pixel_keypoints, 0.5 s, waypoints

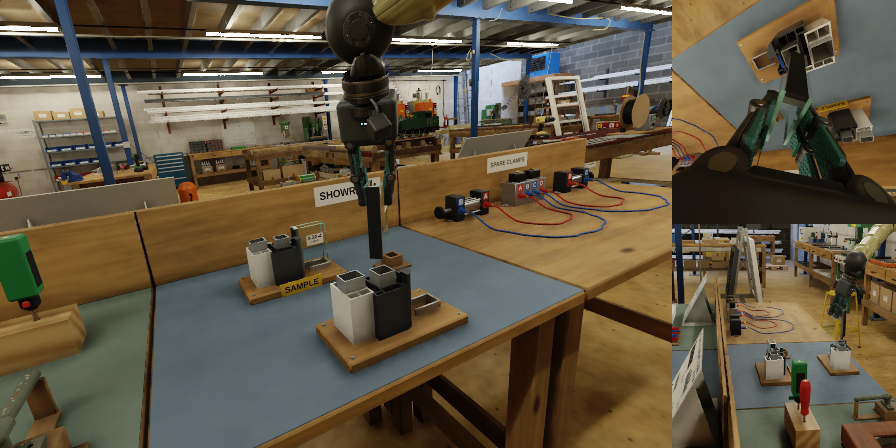R 65 -58 547, 15 81 56, -97 2 23, 28. Camera 350, -9 -96 -27

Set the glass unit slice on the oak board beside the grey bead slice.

R565347574586450544576448548
